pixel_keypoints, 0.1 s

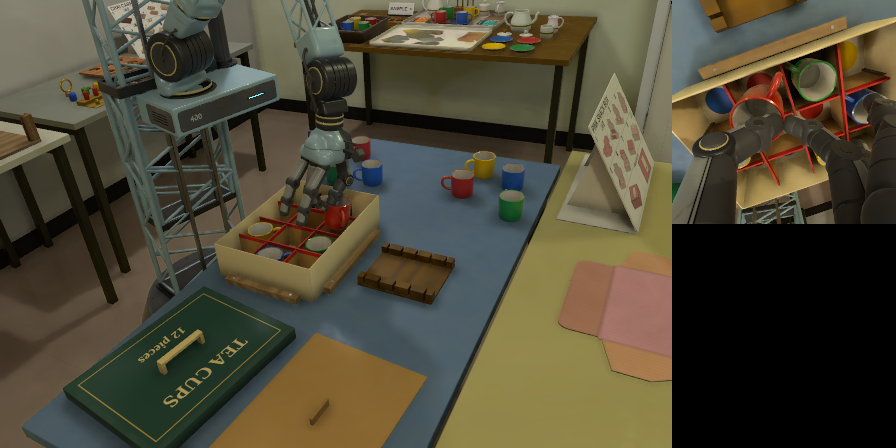R -20 -49 1294, -3 89 45, -76 26 -59, 0, tips 0 -12 174, 30 95 177, 0 7 176, -30 94 176. Base. Camera 767, -8 -85 -52

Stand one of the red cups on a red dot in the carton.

R493409512494481511488484512t500519490i500500500m500472484r500500500 B500500500
